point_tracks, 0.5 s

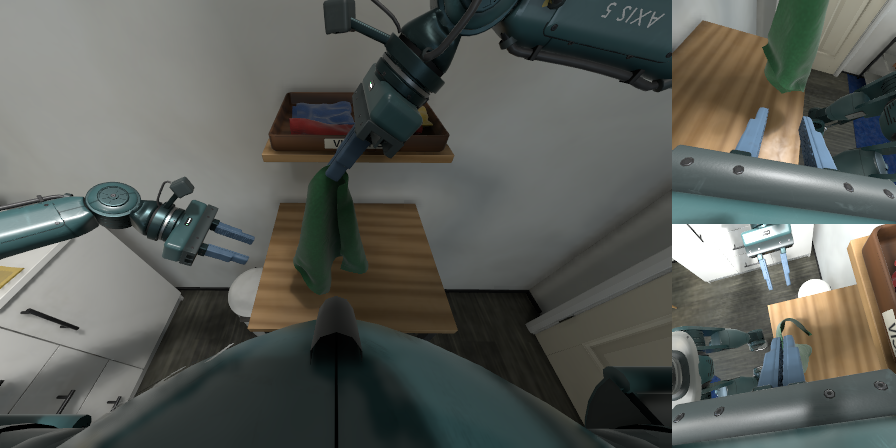R 0 -77 313, -54 56 63, 1 -74 67, 2. L -185 50 453, 82 38 43, 1 74 -67, 39. Base. Head 0 48. Camera 595, 0 -67 -74
0: (396.2, 86.7, 0.238)
1: (334.8, 172.2, 0.305)
2: (335.0, 163.1, 0.320)
10: (176.8, 225.4, 0.401)
11: (239.5, 259.9, 0.433)
12: (247.2, 236.3, 0.472)
base: (0.000, 0.000, 0.000)
head: (0.001, 0.838)

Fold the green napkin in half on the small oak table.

0: (396.3, 86.6, 0.238)
1: (334.8, 172.4, 0.305)
2: (335.0, 162.9, 0.320)
10: (176.9, 225.4, 0.401)
11: (239.6, 259.9, 0.433)
12: (247.3, 236.3, 0.472)
head: (0.003, 0.836)
